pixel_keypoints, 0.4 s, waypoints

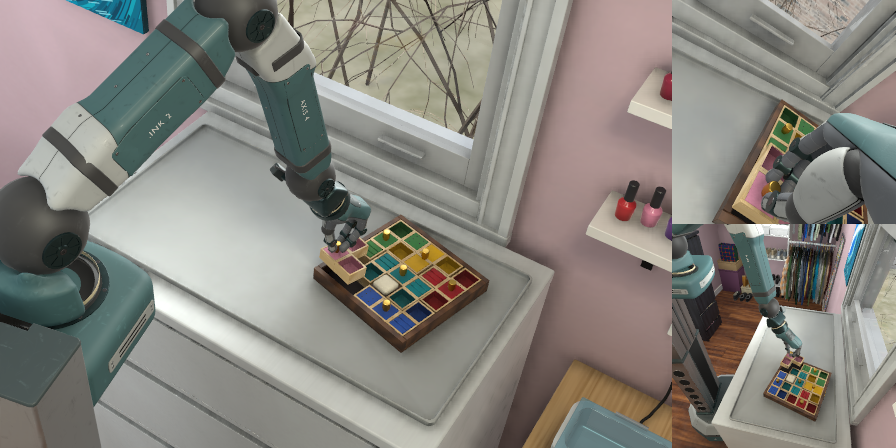R 4 34 1606, -19 71 67, 80 -28 53, 4, tips 16 37 124, 24 59 126, 7 53 124. Base. Camera 1222, 6 -72 -69

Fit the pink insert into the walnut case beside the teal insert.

R516458502497535503505531501t501507498i498492497m500499499 B500500500
